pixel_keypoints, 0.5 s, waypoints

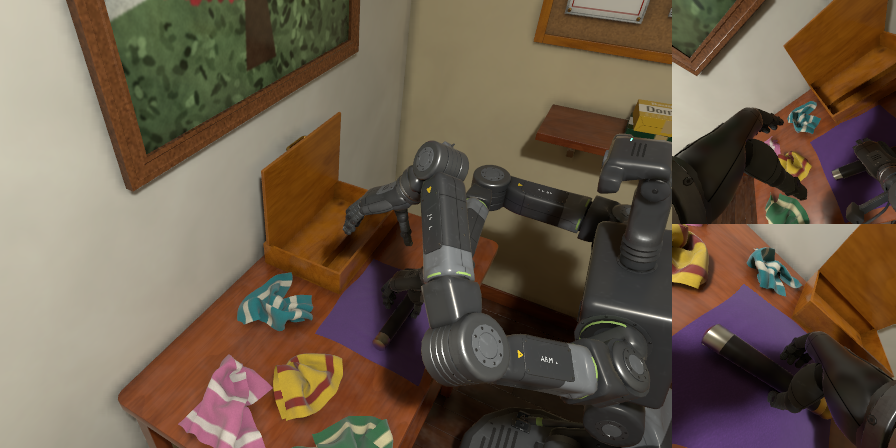R 168 216 1255, 0 78 62, -86 -32 41, 54, tips 15 12 124, 21 81 126, 4 81 125, -13 82 121, -27 80 111. L 91 16 993, 0 78 62, 88 29 -37, 96, tips 15 12 123, 21 -106 124, 4 -106 125, -13 -107 122, -28 -104 102. Camera 982, 0 -78 -62

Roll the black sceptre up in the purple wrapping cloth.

R570557481t500499500i500500500m500500500r500500500l499503498 L547436500570523500518498500
